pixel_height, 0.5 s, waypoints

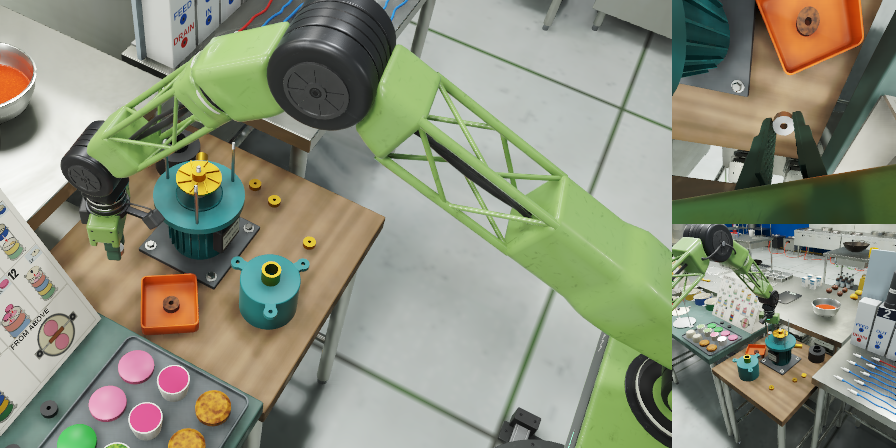R -254 1108 772, 0 100 0, 0 0 -100, 23. Base. Camera 1190, 10 78 62, 99 -12 0

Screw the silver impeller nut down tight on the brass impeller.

R142191210500453500477 B500500500
